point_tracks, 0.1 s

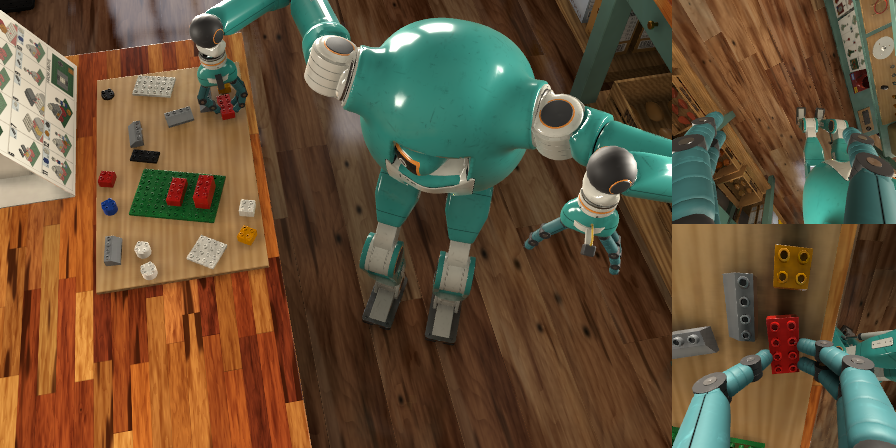R -265 -283 1791, 5 55 83, 96 -27 12, 25, tips 0 -21 144, 12 22 146, -12 22 146. L 418 51 1317, 1 57 82, -96 -23 17, 126, tips 0 75 145, 12 -74 147, -12 -74 147. Base. Camera 2158, -1 -56 -83
0: (215.3, 68.8, 1.691)
1: (215.4, 107.5, 1.788)
2: (233.8, 102.8, 1.794)
3: (0.000, -0.021, 0.144)
4: (0.012, 0.022, 0.146)
5: (-0.012, 0.022, 0.146)
10: (590.2, 212.6, 1.218)
11: (530.4, 242.1, 1.329)
12: (614.2, 261.7, 1.304)
13: (0.000, 0.075, 0.145)
14: (0.012, -0.074, 0.147)
15: (-0.012, -0.074, 0.147)
base: (0.000, 0.000, 0.000)

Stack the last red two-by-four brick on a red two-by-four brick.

0: (214.4, 64.2, 1.680)
1: (217.6, 102.6, 1.777)
2: (229.9, 99.4, 1.781)
3: (0.000, 0.005, 0.132)
4: (0.012, 0.000, 0.138)
5: (-0.012, 0.000, 0.138)
10: (590.2, 212.6, 1.218)
11: (530.4, 242.1, 1.329)
12: (614.2, 261.8, 1.304)
